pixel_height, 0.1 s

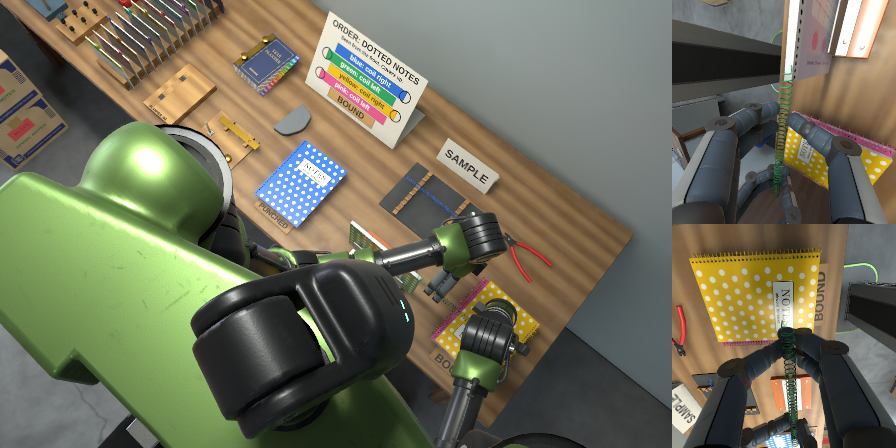R 296 1192 197, -1 100 1, -67 0 -74, 0, tips 0 0 142, 12 2 145, -12 3 145. L 207 1170 280, -38 84 -38, 57 54 62, 8, tips 0 12 144, 12 -13 146, -12 -13 146. Base. Camera 1336, -1 94 35, 100 1 0

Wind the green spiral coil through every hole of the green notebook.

R479329144500500500500t500516490i500485492m500486492 L437288166467500529492t500492497i500506498m500507497 B500500500
